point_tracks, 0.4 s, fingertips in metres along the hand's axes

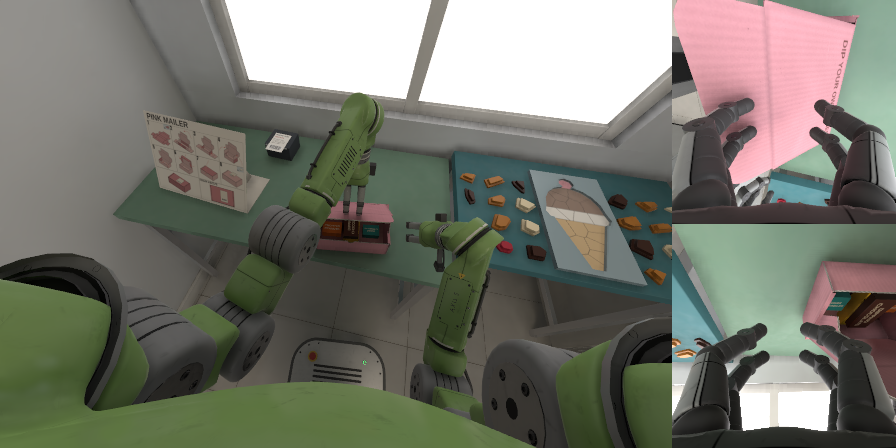R 254 20 690, -2 -6 100, -100 0 -2, 36, tips 19 -26 147, 18 26 146, -18 26 146, -18 -26 147. L 52 -68 692, -1 65 76, 10 -76 64, 66, tips 19 41 147, 18 -41 147, -18 -41 146, -18 41 147. Base. Head 6 58. Camera 1562, 0 -53 -85
0: (439.6, 234.0, 0.570)
1: (429.9, 229.8, 0.691)
2: (411.1, 229.7, 0.689)
3 thumb: (0.019, -0.026, 0.147)
4 index: (0.018, 0.026, 0.146)
5 middle: (-0.018, 0.026, 0.146)
6 ring: (-0.018, -0.026, 0.147)
10: (355.7, 166.5, 0.600)
11: (353.1, 190.3, 0.720)
12: (351.5, 210.6, 0.664)
13 thumb: (0.019, 0.041, 0.147)
14 index: (0.018, -0.041, 0.147)
15 middle: (-0.018, -0.041, 0.146)
16 ring: (-0.018, 0.041, 0.147)
base: (0.000, 0.000, 0.000)
head: (0.106, 1.011)

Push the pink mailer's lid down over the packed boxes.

0: (430.8, 197.8, 0.628)
1: (423.2, 209.7, 0.746)
2: (405.8, 208.5, 0.745)
3 thumb: (0.019, -0.026, 0.146)
10: (354.2, 182.0, 0.626)
11: (351.6, 204.9, 0.742)
12: (350.2, 224.4, 0.682)
13 thumb: (0.019, 0.042, 0.147)
14 index: (0.018, -0.042, 0.147)
15 middle: (-0.018, -0.042, 0.147)
16 ring: (-0.018, 0.041, 0.146)
